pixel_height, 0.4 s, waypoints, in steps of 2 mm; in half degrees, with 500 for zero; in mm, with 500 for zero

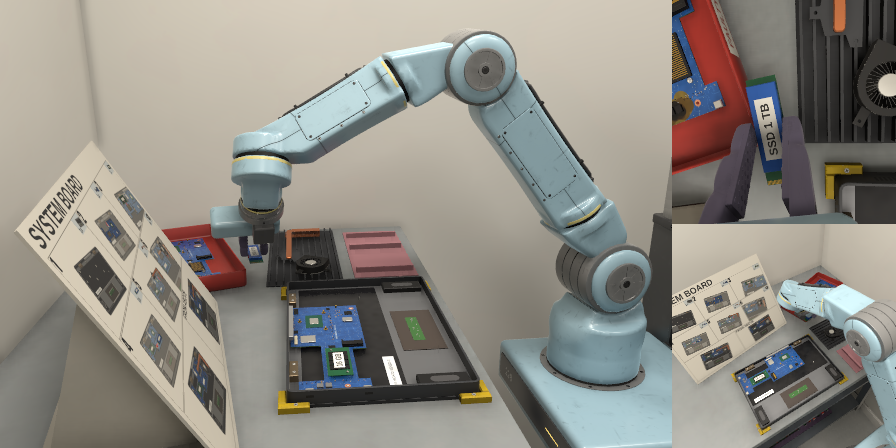R -131 333 955, -12 85 51, 97 0 22, 21. Camera 1257, 0 29 96, 100 2 0

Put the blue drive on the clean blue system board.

R311275459500511500490
